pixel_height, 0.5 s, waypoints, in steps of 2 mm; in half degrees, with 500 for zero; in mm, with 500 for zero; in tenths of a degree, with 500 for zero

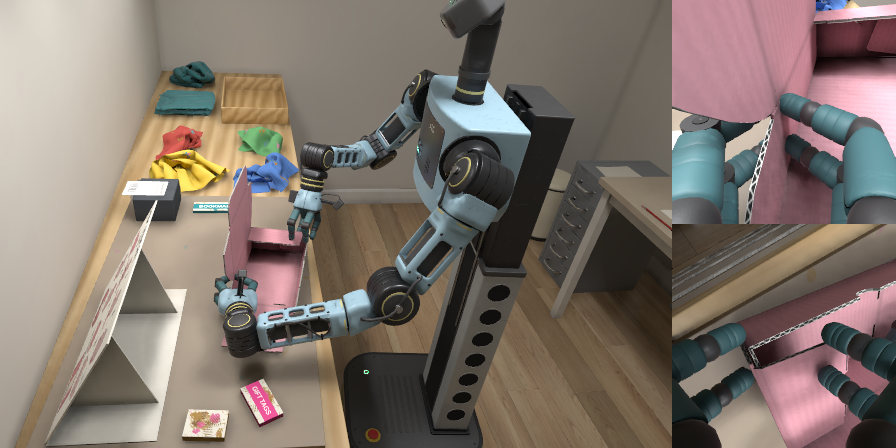R -26 793 1070, -12 90 -42, -24 -44 -86, 48, tips 19 -32 116, 19 32 116, -19 33 117, -19 -31 115. L -174 810 902, -23 25 94, 97 15 20, 0, tips 19 3 124, 19 -9 128, -19 -6 128, -19 7 126. Base. Camera 1669, 5 57 82, 100 -8 0

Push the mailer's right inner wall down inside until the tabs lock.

R304239438504474499499t500501500i500499500m500498498r500499501 L234286425499500499500t499487492i500532476m500530478r500470479 B500500500
